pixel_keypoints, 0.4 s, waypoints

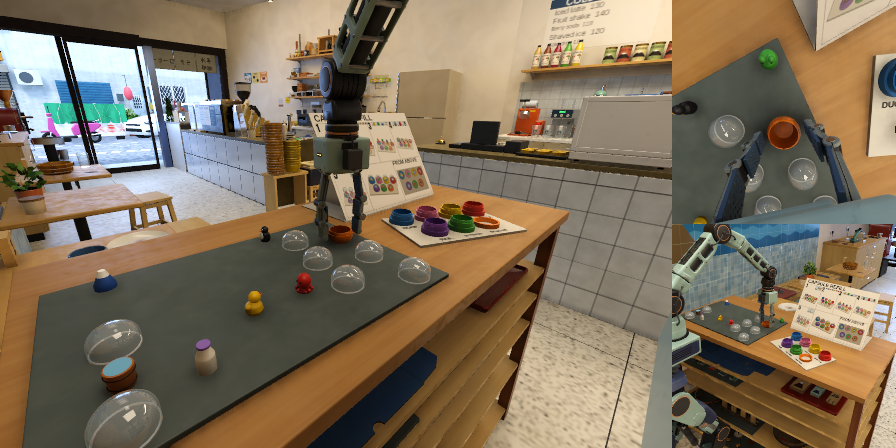R 10 6 643, -1 94 35, 87 -16 46, 68. Base. Camera 272, 1 -94 -35

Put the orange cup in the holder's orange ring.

R504418500489507507517498494 B500500500
